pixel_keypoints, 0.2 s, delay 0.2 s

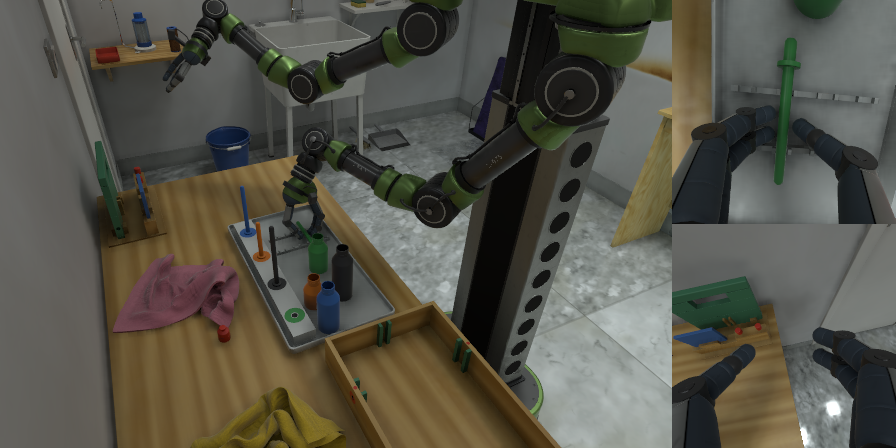R -481 -410 1397, -68 69 26, -27 -56 78, 56, tips 0 -37 145, 12 36 147, -12 36 147. L -81 22 1281, 11 92 37, -90 25 -35, 16, tips 0 17 145, 12 -16 147, -12 -16 147. Base. Camera 786, 0 -81 -58

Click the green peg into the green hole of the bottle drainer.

R359240500335296497335281502t500500500i500500500m500500500 L463447500465513502473509499t500495500i500505500m500505500 B500500500
